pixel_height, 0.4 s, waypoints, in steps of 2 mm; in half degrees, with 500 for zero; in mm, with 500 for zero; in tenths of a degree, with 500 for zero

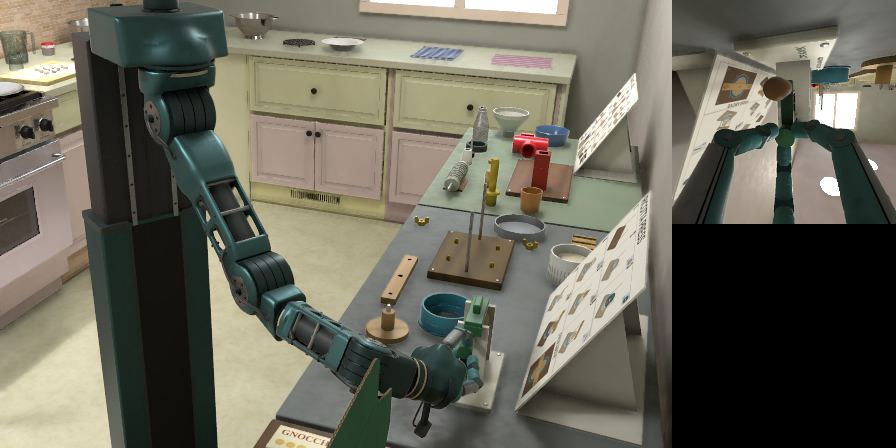R 229 687 1052, 54 18 82, -66 -52 55, 19, tips 0 -16 152, 16 9 152, -16 9 152. Base. Camera 1658, 1 40 92, 100 -2 0

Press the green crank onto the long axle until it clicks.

R463356482500500500485t500514493i479492488m522493489 B500500500
